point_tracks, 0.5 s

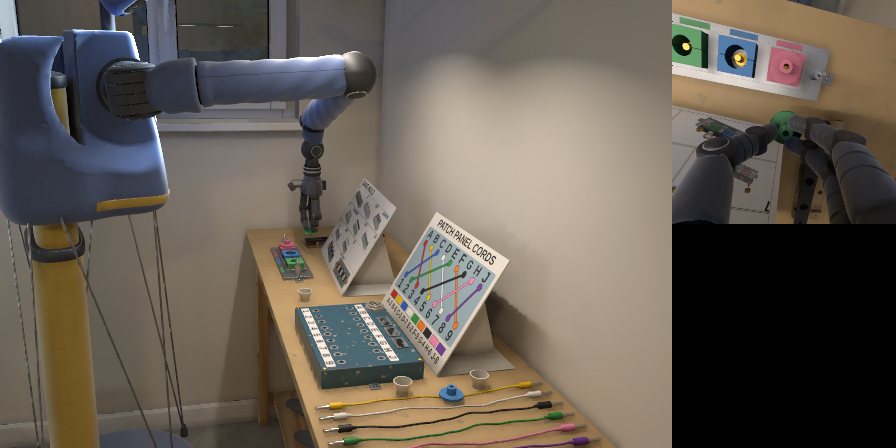R -85 2 2201, -3 95 31, -35 -30 89, 10, tips 0 -19 177, 15 14 177, -15 12 177. Base. Camera 1566, 2 -96 -27
0: (310.9, 189.9, 2.164)
1: (311.7, 224.8, 2.187)
2: (308.9, 222.2, 2.214)
3: (0.000, -0.019, 0.177)
4: (0.015, 0.014, 0.177)
5: (-0.015, 0.012, 0.177)
base: (0.000, 0.000, 0.000)

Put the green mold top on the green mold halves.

0: (300.9, 198.1, 2.053)
1: (301.4, 234.7, 2.077)
2: (299.5, 232.9, 2.095)
3: (0.000, -0.009, 0.173)
4: (0.015, 0.007, 0.175)
5: (-0.015, 0.007, 0.175)
